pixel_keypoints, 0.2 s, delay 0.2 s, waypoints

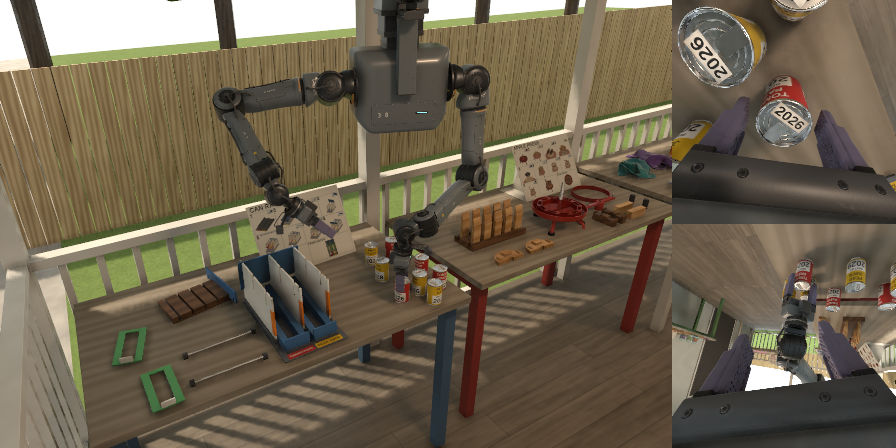R -27 24 1627, 77 56 31, -29 -13 95, 74. L 238 210 1796, 3 89 45, -28 44 -85, 74. Base. Camera 1872, -4 -89 -44

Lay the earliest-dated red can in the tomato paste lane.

R462479500 L566543501563593508566579493 B500500501
